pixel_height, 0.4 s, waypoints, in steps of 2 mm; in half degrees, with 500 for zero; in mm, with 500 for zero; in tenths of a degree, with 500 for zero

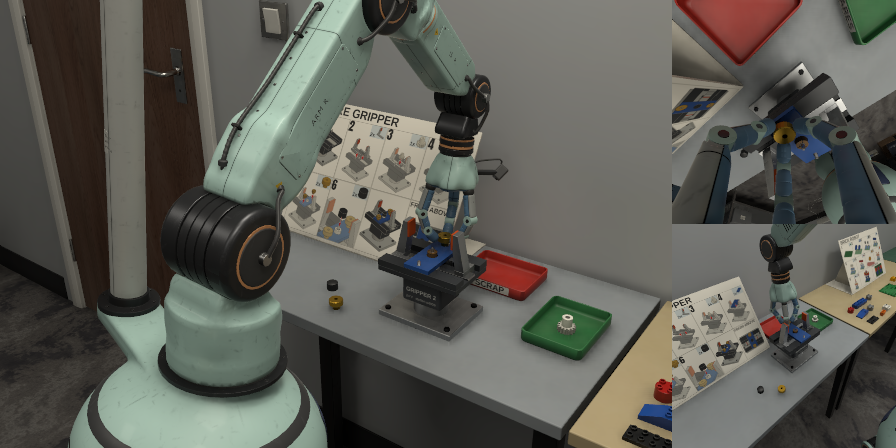R 175 638 1236, -10 99 -12, -30 -15 -94, 25, tips 0 -20 146, 18 10 147, -18 10 147. Base. Camera 1562, -1 44 90, 100 3 0

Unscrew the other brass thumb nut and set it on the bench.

R445233463510402513482t500511496i486491492m515492492 B500500500
